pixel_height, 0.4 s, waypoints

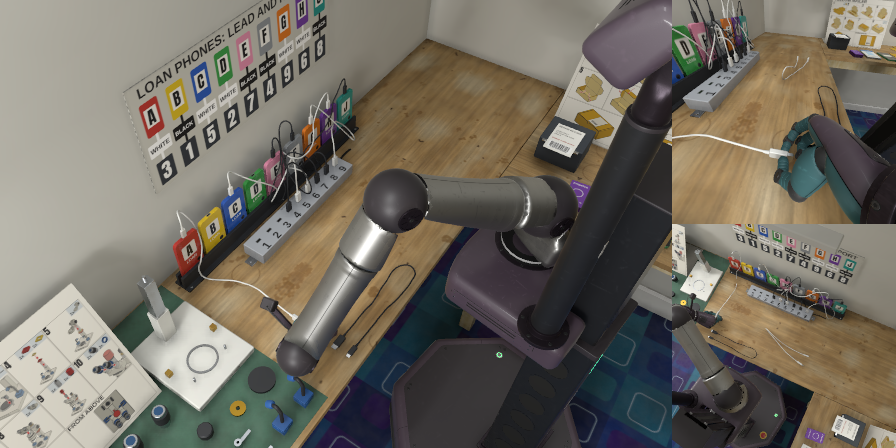R -74 1143 689, -37 85 37, 70 0 72, 0, tips 18 35 106, 20 54 108, 6 45 63, -10 42 56, -22 42 51. Base. Camera 1168, 0 76 65, 100 0 0

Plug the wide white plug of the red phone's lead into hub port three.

R301322002500500500501t501508496i500492495m500500500r500500500l500500500
